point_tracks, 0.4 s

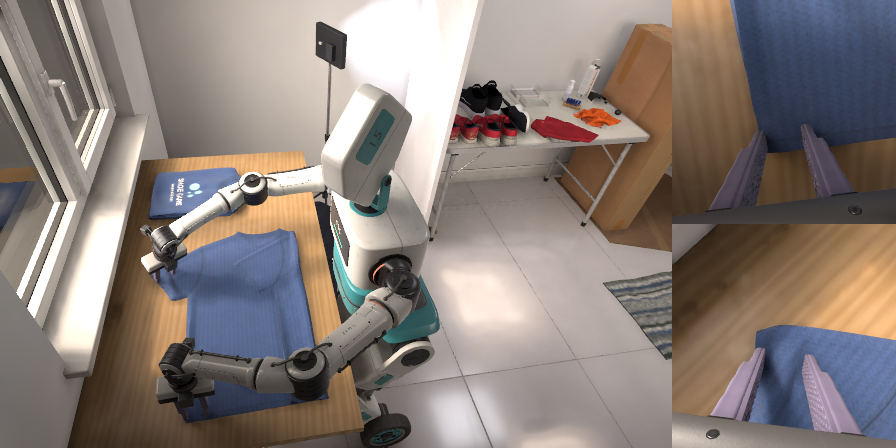R -573 169 1504, -31 49 82, 72 -44 54, 44. L -366 493 1175, -5 73 68, 98 -11 19, 41. Base. Camera 1951, 5 -73 -68
0: (163.7, 258.4, 1.406)
1: (154.8, 278.4, 1.487)
2: (172.4, 268.7, 1.521)
10: (186.9, 389.5, 1.094)
11: (206.9, 409.5, 1.181)
12: (182.9, 413.8, 1.169)
base: (0.000, 0.000, 0.000)

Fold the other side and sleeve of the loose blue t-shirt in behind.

0: (165.4, 258.1, 1.412)
1: (159.7, 276.7, 1.498)
2: (171.8, 270.0, 1.522)
10: (189.6, 389.8, 1.097)
11: (205.8, 410.3, 1.183)
12: (188.8, 413.3, 1.175)
